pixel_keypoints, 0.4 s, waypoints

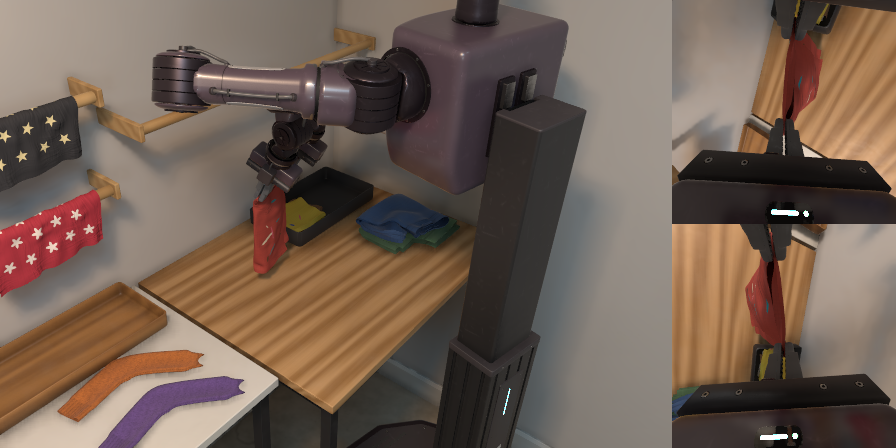R -124 -128 1540, -45 66 60, -81 -59 3, 4. L -171 -68 1446, -39 59 71, 81 58 -3, 3. Base. Camera 1822, 3 -84 -54

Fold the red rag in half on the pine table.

R475388504459447504449435504 L449427504437482503426471504 B500500500
